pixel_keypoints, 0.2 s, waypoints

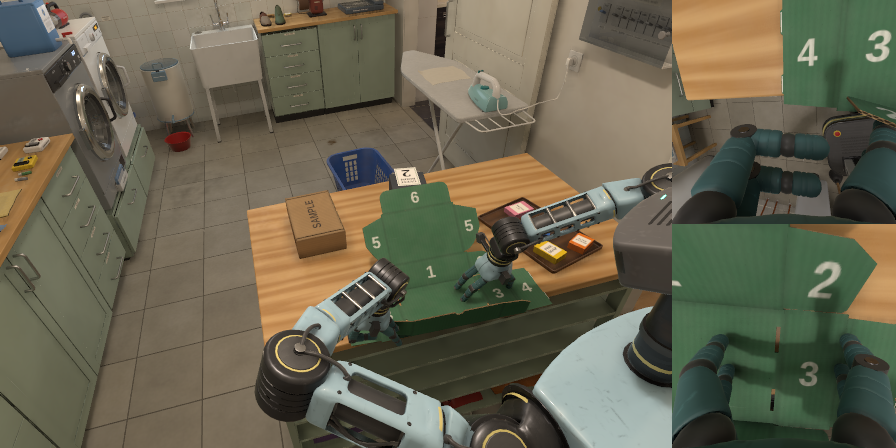R 393 164 1116, 0 62 79, 96 -23 18, 112, tips 19 -66 131, 19 66 131, -19 66 131, -19 -66 131. L 53 263 967, -21 70 69, 97 6 24, 54, tips 18 91 116, 19 21 85, -19 21 85, -19 91 116. Base. Camera 1756, -8 -78 -62

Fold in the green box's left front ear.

R658558504622603505666584505t499501500i500499501m500469506r500519506 L540603537539644535512644539t501501499i500500500m500500500r500501499 B499500500
